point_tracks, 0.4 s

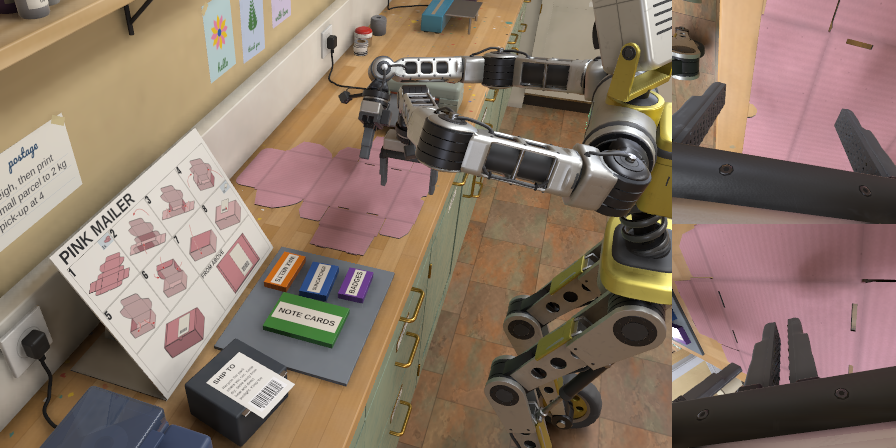R 71 -173 1573, -20 98 3, 20 1 98, 9. L 163 -91 1453, 1 80 60, -94 -20 28, 101. Base. Camera 862, 0 -80 -60
0: (373.6, 104.8, 1.569)
1: (362.9, 152.2, 1.558)
2: (364.8, 153.6, 1.587)
10: (410.1, 136.4, 1.381)
11: (381.2, 178.1, 1.470)
12: (432.8, 187.9, 1.436)
base: (0.000, 0.000, 0.000)

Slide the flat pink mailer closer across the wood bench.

0: (369.2, 122.6, 1.582)
1: (358.5, 169.6, 1.574)
2: (359.6, 170.5, 1.593)
10: (406.2, 154.6, 1.408)
11: (378.0, 194.6, 1.496)
12: (428.7, 204.3, 1.463)
